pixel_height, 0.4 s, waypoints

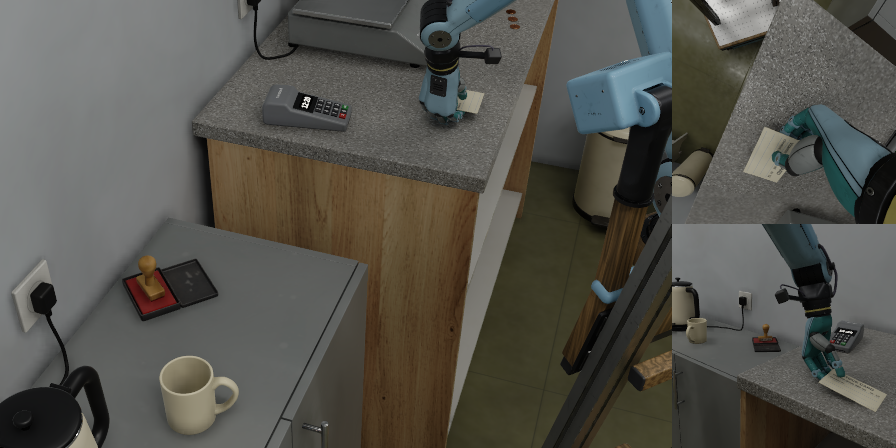R 258 923 1585, 40 58 71, -28 82 -50, 15, tips 15 32 124, 21 61 125, 4 61 125, -12 62 122, -28 64 109. Camera 1103, 1 61 79, 100 -1 0

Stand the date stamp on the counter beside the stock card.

R452100212499501501501t500500500i500500500m500500500r500500500l500500500
